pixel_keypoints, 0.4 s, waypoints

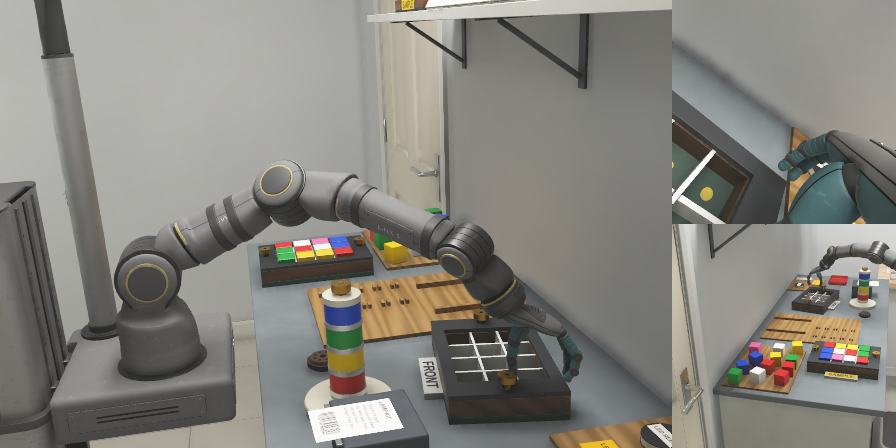R 300 214 1016, 6 96 28, 98 0 -21, 63, tips 16 1 104, 18 77 106, 4 77 106. Base. Camera 1493, -7 -96 -28

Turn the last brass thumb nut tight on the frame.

R708615474679728474735731475t496504500i500499500m500499500 B500500500
